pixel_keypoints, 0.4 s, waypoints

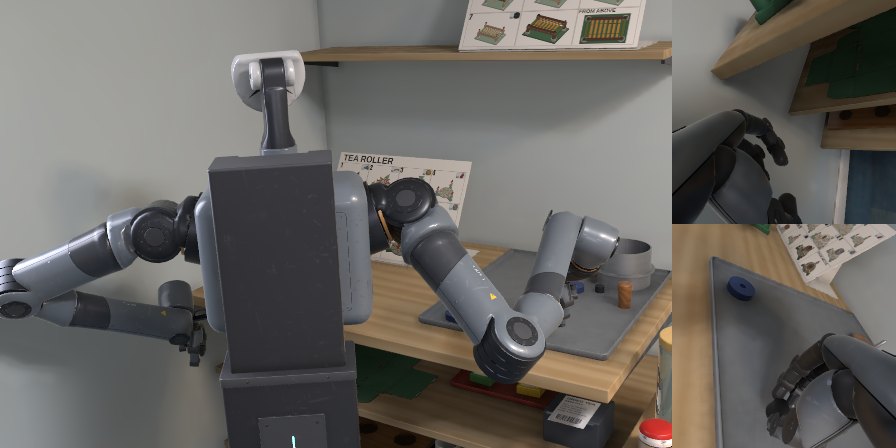R 454 190 1625, 7 96 28, -27 -26 93, 12, tips 17 33 123, 25 63 124, 6 60 124, -13 42 57. L -322 316 1842, 7 96 29, 10 28 -96, 16, tips 18 -24 107, 26 -69 109, 6 -44 75, -13 -40 67. Base. Camera 1530, -7 -96 -29

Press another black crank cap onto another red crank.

R718551503719635506714630499t503519494i499490497m500493497r500499500 L355630500361707498362695502t500500500i500501500m500500499r500500500 B500500500
